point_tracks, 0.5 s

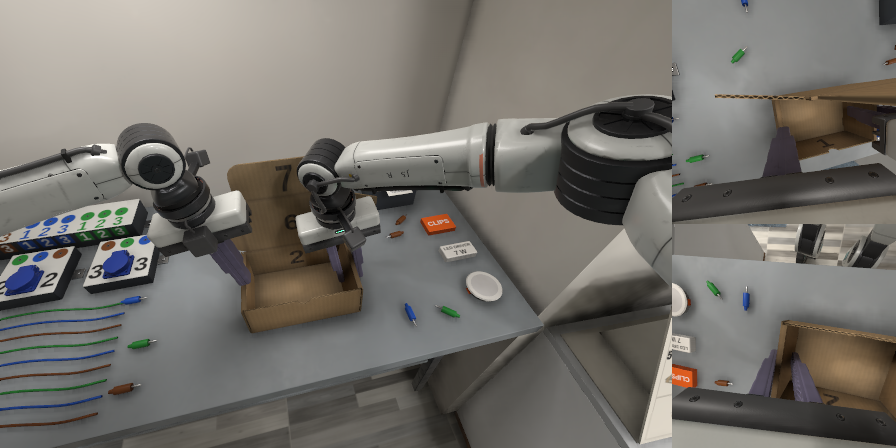R 26 94 606, 16 66 73, -96 26 -3, 26. L -165 92 542, 18 65 73, 96 -28 1, 0. Base. Camera 545, 0 -70 -72
0: (339.2, 231.8, 0.518)
1: (359.5, 267.6, 0.607)
2: (337.1, 273.8, 0.606)
10: (208.8, 231.9, 0.454)
11: (247.1, 273.4, 0.542)
12: (236.2, 276.5, 0.542)
base: (0.000, 0.000, 0.000)

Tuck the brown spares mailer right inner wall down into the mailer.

0: (341.5, 231.1, 0.520)
1: (358.5, 267.8, 0.608)
2: (344.9, 271.8, 0.608)
10: (210.0, 236.2, 0.461)
11: (246.9, 276.7, 0.549)
12: (236.0, 279.8, 0.549)
